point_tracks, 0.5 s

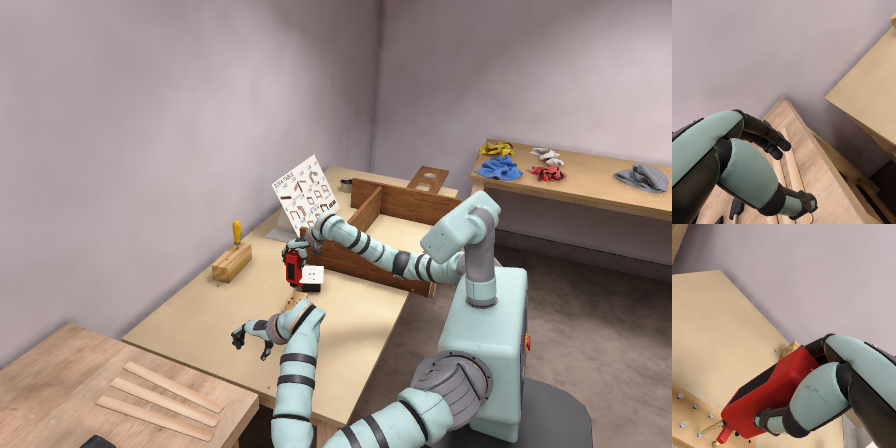R -136 130 1526, -14 86 50, -91 -31 27, 37, tips 13 14 105, 18 64 105, 3 63 105. L -193 288 1085, -27 79 54, 88 43 -19, 48, tips 12 -9 105, 17 -70 106, 4 -69 105. Base. Camera 1787, 4 -88 -47
0: (296.7, 231.7, 1.466)
1: (300.8, 266.0, 1.518)
2: (285.3, 260.3, 1.533)
3: (0.013, 0.014, 0.105)
4: (0.018, 0.064, 0.105)
5: (0.003, 0.063, 0.105)
10: (261.1, 312.2, 1.020)
11: (263.9, 355.6, 1.078)
12: (238.8, 341.1, 1.091)
13: (0.012, -0.009, 0.105)
14: (0.017, -0.070, 0.106)
15: (0.004, -0.069, 0.105)
base: (0.000, 0.000, 0.000)

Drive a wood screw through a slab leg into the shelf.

0: (296.7, 232.9, 1.468)
1: (298.7, 266.4, 1.522)
2: (287.3, 262.1, 1.533)
3: (0.014, 0.043, 0.097)
4: (0.018, 0.054, 0.103)
5: (0.004, 0.049, 0.101)
10: (261.2, 312.2, 1.020)
11: (264.0, 355.5, 1.078)
12: (238.9, 341.1, 1.091)
